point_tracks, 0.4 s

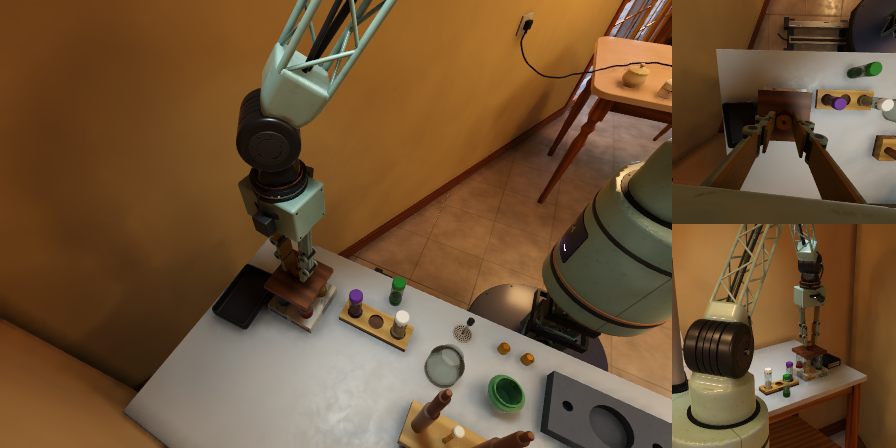R -85 88 713, 2 64 77, 82 43 -38, 36. Camera 771, -2 -64 -76
0: (288.6, 228.8, 0.621)
1: (285.7, 257.7, 0.724)
2: (305.9, 270.2, 0.703)

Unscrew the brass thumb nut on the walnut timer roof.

0: (288.4, 228.8, 0.621)
1: (293.1, 253.5, 0.731)
2: (298.1, 274.8, 0.696)
